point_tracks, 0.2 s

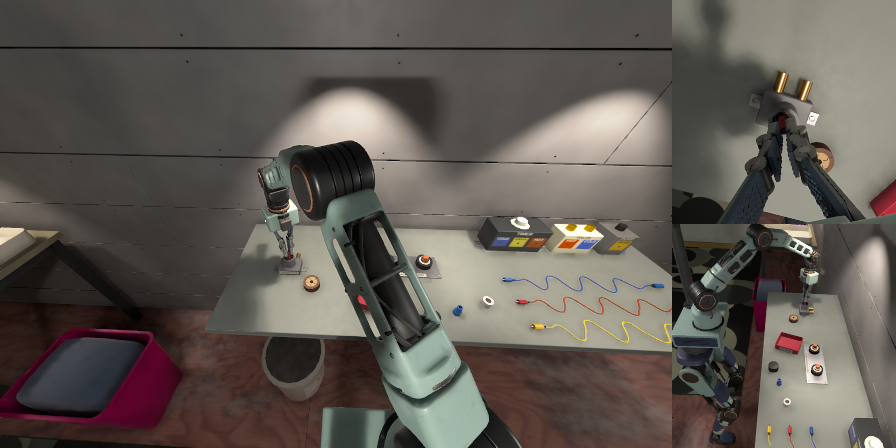R -170 90 786, 0 77 64, 86 -33 39, 7. Base. Camera 685, 0 -76 -65
0: (281.2, 222.4, 0.709)
1: (282.8, 250.1, 0.781)
2: (290.1, 247.3, 0.792)
base: (0.000, 0.000, 0.000)

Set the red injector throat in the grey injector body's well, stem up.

0: (281.5, 223.6, 0.712)
1: (284.0, 250.7, 0.786)
2: (289.3, 248.6, 0.793)
